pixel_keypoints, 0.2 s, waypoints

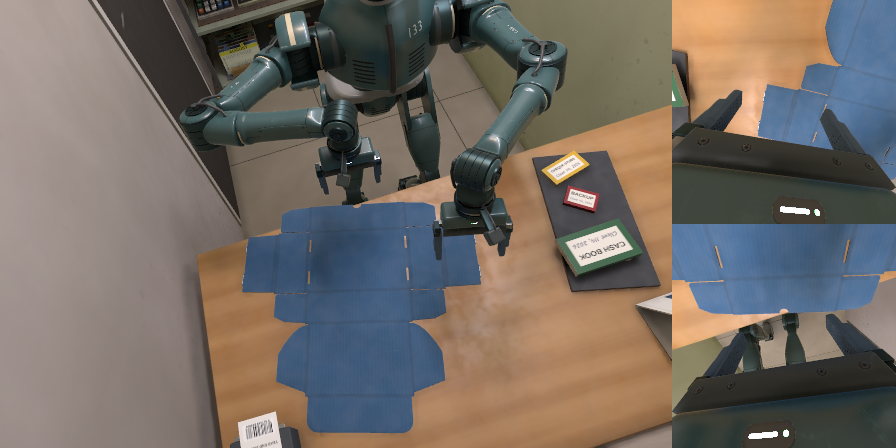R 36 -95 1011, 13 48 87, -98 22 3, 110. L 266 54 875, 16 68 71, -99 8 14, 110. Base. Camera 971, -13 -48 -87

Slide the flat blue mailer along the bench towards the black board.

R492400512518442511480452511 L634485514607549509653545516 B500500500
